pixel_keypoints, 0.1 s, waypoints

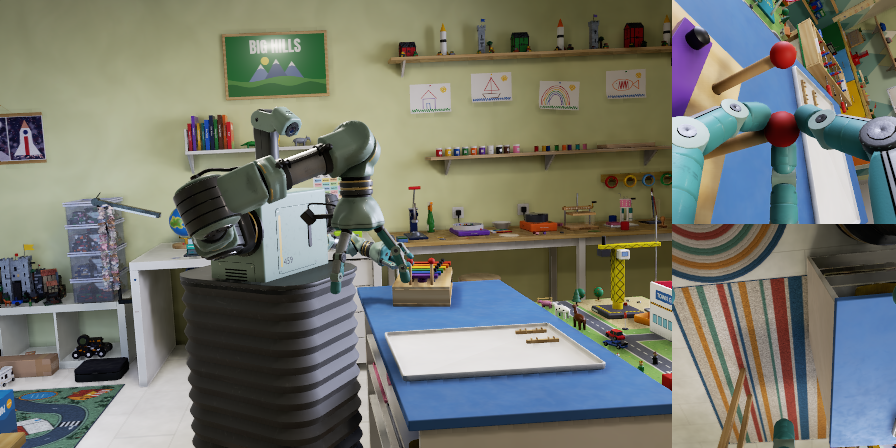R 44 98 1147, 5 99 11, 54 -12 83, 142, tips 0 -82 147, 71 41 147, -71 41 147. L 261 133 2248, 85 24 -47, 15 -96 -22, 17, tips 0 16 146, 16 -9 146, -13 -8 146. Base. Camera 557, -5 -99 -11

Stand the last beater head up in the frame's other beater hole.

R520481500499591500544566500i500500500 L542541500572549501570558499t500496498i494504497m505503498 B500500500
